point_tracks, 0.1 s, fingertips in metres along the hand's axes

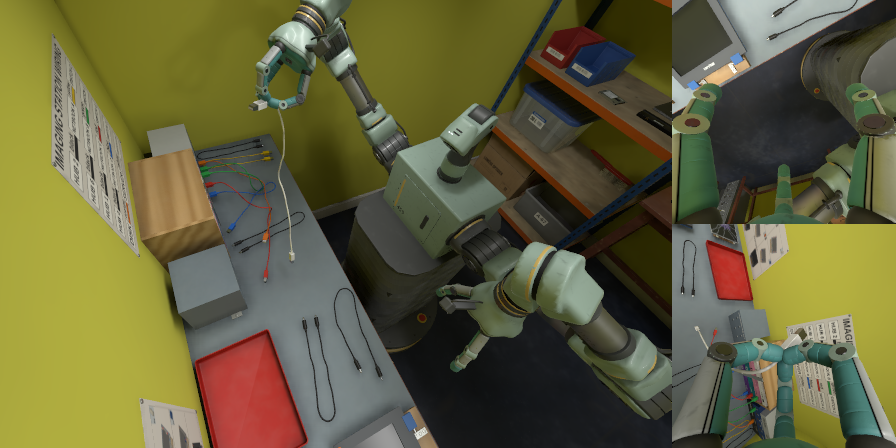R -133 -227 576, -50 86 6, -84 -47 -26, 1, tips 0 -9 133, 5 3 130, -8 6 133. L 262 203 605, -9 56 82, -49 -74 45, 142, tips 0 82 147, 71 -41 147, -71 -41 147. Base. Camera 1714, 9 -56 -82
0: (295.8, 45.1, 0.569)
1: (269.1, 105.4, 0.579)
2: (259.1, 99.0, 0.573)
3 thumb: (0.000, -0.009, 0.133)
4 index: (0.005, 0.003, 0.130)
5 middle: (-0.008, 0.006, 0.133)
10: (500.2, 305.0, 0.506)
11: (441.1, 291.3, 0.641)
12: (498.2, 364.9, 0.568)
13 thumb: (0.000, 0.082, 0.147)
14 index: (0.071, -0.041, 0.147)
15 middle: (-0.071, -0.041, 0.147)
base: (0.000, 0.000, 0.000)

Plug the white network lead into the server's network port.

0: (295.9, 45.1, 0.569)
1: (269.0, 105.3, 0.579)
2: (259.4, 99.1, 0.573)
3 thumb: (0.000, -0.002, 0.128)
4 index: (0.000, 0.000, 0.127)
5 middle: (0.001, -0.001, 0.126)
10: (500.2, 304.9, 0.506)
11: (441.2, 291.3, 0.641)
12: (498.2, 364.9, 0.568)
